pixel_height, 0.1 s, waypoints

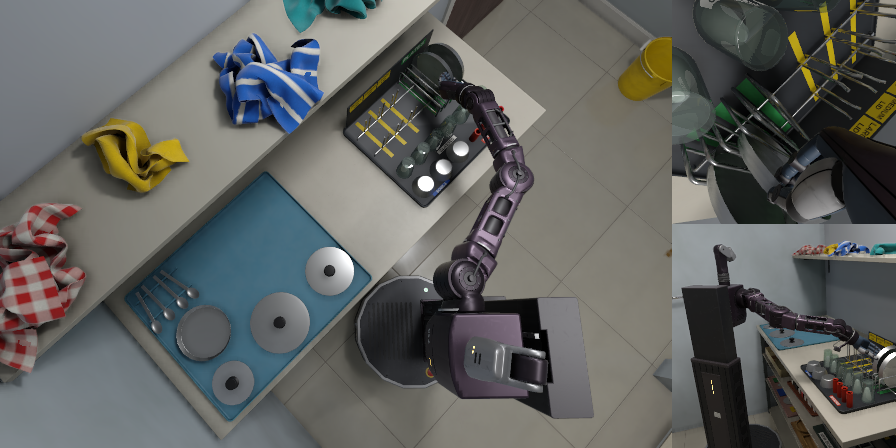R 383 1147 729, 24 38 89, -83 55 -1, 0, tips 14 36 103, 18 46 107, 2 45 106, -11 47 102, -23 51 92. Base. Camera 1290, 0 98 21, 100 0 0

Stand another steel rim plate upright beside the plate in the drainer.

R451079144500500500501t500497500i501504500m500503500r500503500l500504500 B500500500
